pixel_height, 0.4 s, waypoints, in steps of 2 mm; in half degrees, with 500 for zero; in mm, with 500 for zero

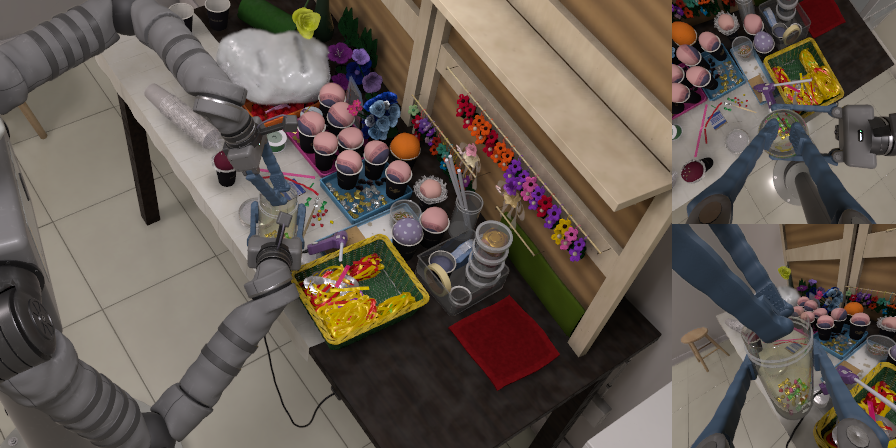R -26 1288 1014, 1 31 95, 100 0 -1, 77. L -25 1219 1008, 42 90 -5, -13 0 -99, 18. Camera 2234, 6 79 61, 100 -7 0

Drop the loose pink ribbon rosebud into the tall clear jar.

R277211473500500500491 L272162528497485505500
